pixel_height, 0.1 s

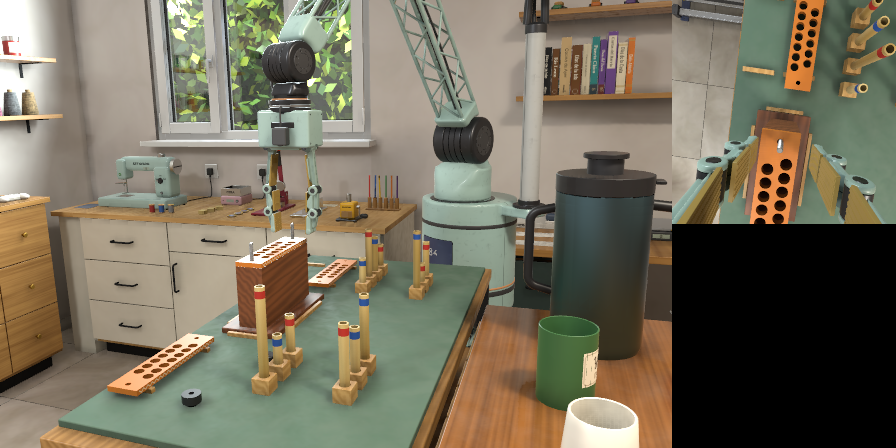R -101 256 1264, -1 100 -1, 94 1 -34, 70. Base. Camera 453, -1 20 98, 100 3 0

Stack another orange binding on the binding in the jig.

R304215200501500499500 B500500500
